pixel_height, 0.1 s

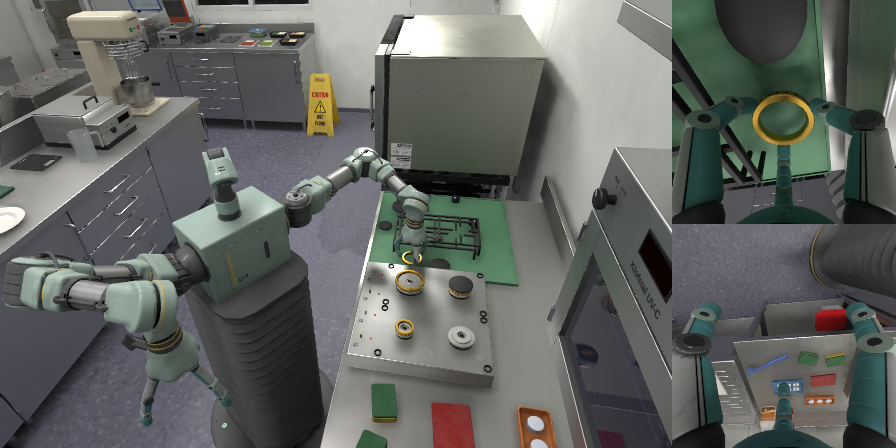R -318 727 460, 0 100 0, 73 0 68, 142, tips 0 -82 147, 71 41 147, -71 41 147. L 232 1042 1175, 0 100 0, 6 0 -100, 67, tips 0 40 146, 36 -21 146, -37 -22 146. Base. Camera 1080, -3 60 80, 100 5 0

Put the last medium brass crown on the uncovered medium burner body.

R187389353500500500500 L413249087500500500485t500492498i489506498m510506498 B500500500
